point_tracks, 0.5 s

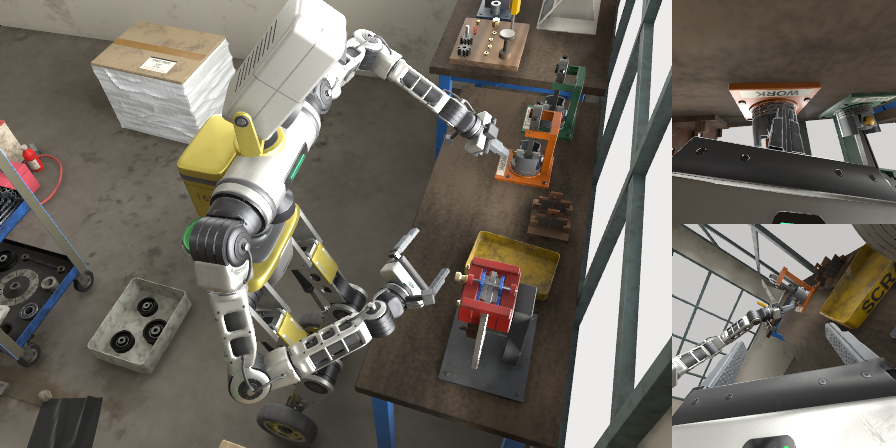R 208 66 1306, 58 -62 52, 61 76 23, 110. L 468 -203 1624, 77 44 46, 30 -89 34, 0. Base. Camera 1989, -10 -64 -76
0: (399.6, 288.9, 1.243)
1: (410.8, 230.7, 1.291)
2: (443.8, 273.8, 1.321)
10: (473.8, 128.7, 1.569)
11: (502.8, 147.7, 1.628)
12: (501.3, 153.7, 1.621)
base: (0.000, 0.000, 0.000)

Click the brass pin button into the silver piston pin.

0: (399.5, 288.9, 1.243)
1: (410.7, 230.7, 1.291)
2: (443.7, 273.8, 1.321)
10: (444.3, 114.2, 1.604)
11: (477.3, 119.9, 1.678)
12: (468.6, 152.8, 1.640)
